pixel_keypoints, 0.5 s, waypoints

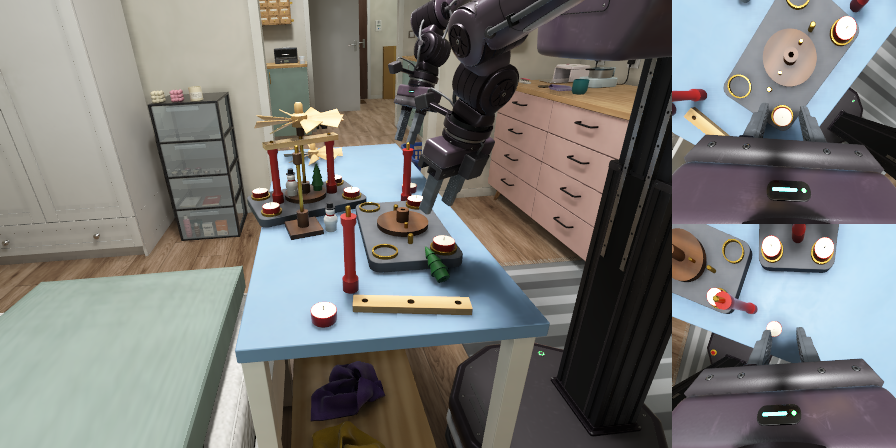R 172 -215 967, -26 93 26, -51 -35 78, 35. L 175 -38 668, -13 74 65, 83 -28 49, 44. Base. Camera 1193, -4 -90 -44

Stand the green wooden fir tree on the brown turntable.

R583296499575373499561367499 L644407359627496382599514376 B500500500
